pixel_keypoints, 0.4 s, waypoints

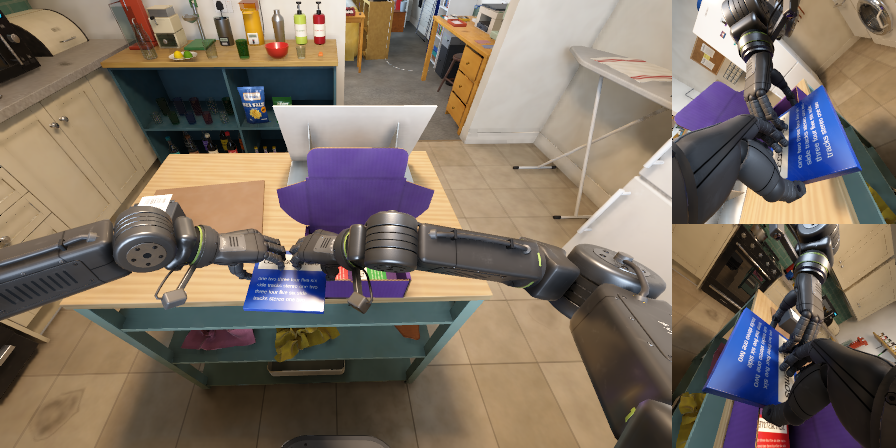R -42 88 503, -12 52 85, -91 -39 11, 48, tips 13 9 104, 17 69 106, 3 70 105, -11 70 102, -23 72 92. L -137 87 503, 13 53 84, -93 35 -7, 48, tips 13 -9 104, 18 -70 106, 4 -69 105, -11 -70 102, -23 -69 93. Base. Head 0 47. Camera 1414, 0 -68 -73

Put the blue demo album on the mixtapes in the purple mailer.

R502506548506560540482543536t504513500m500500501r500500499 L427505549437558541462544539t504487498i500500500m500500500r500500500l499497499 B500500500
